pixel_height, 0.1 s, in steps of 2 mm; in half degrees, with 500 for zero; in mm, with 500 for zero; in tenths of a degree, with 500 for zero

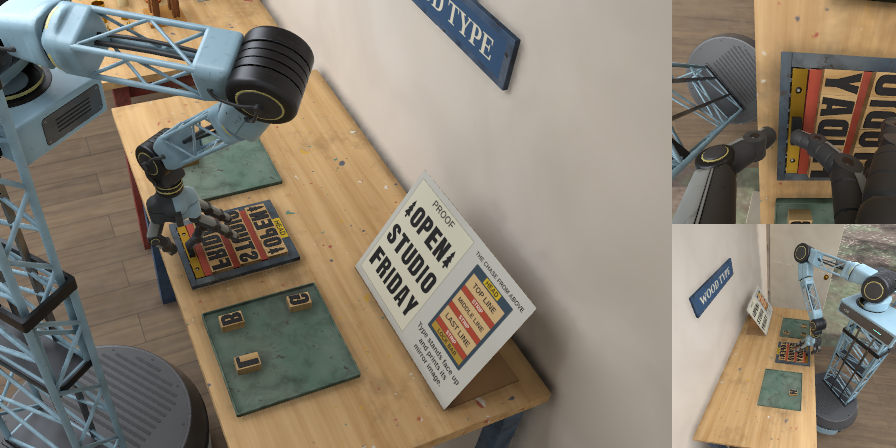R -297 1227 1144, 4 100 1, 92 -4 39, 18, tips 0 -23 176, 30 123 159, 0 19 176, -30 121 160. Base. Camera 2139, 4 71 71, 100 -5 0

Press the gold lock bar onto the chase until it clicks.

R180246451500500501501t500500500i500502498m500502502r500503498 B500500500
